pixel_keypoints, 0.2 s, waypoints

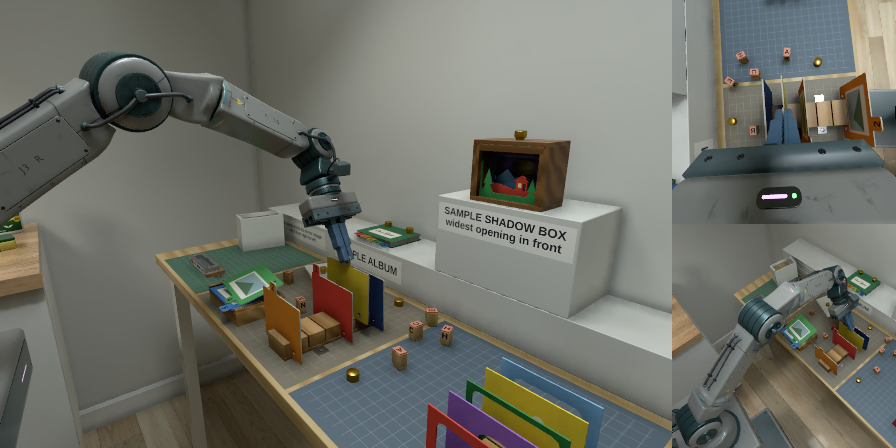R 18 60 769, 31 94 -17, -81 16 -56, 1. Base. Camera 408, -2 -96 -26

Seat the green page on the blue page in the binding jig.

R490461501512546499505548503 B500500500
